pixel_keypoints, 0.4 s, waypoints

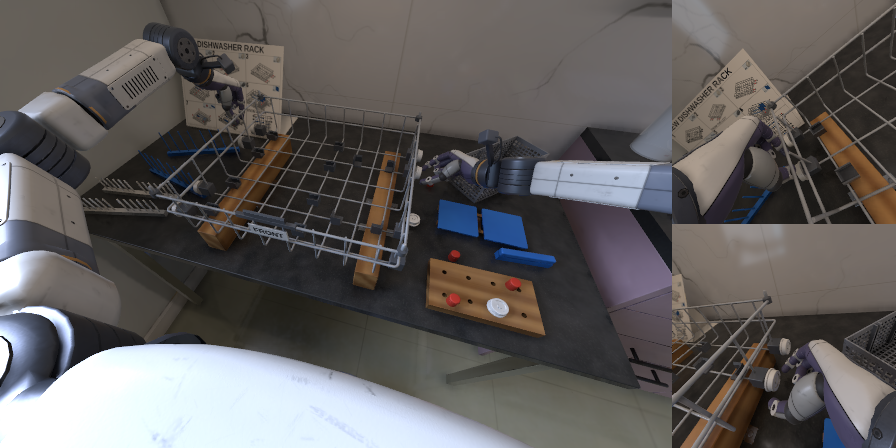R 248 -139 645, -72 24 65, 28 -76 59, 27, tips 15 18 124, 15 76 125, 6 43 74, -10 40 66, -21 39 59. L -286 -312 680, 0 62 79, -27 76 -59, 5, tips 15 -32 124, 15 -61 125, 6 -44 74, -10 -40 66, -22 -39 60. Base. Camera 509, 0 -62 -79

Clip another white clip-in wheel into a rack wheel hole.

R636405478587438484588424477t500503500i500497500m500501500r501500500l500500499 L386271500400343500404337500t500500500i500499501m500500499r500500500l500500500 B500500500
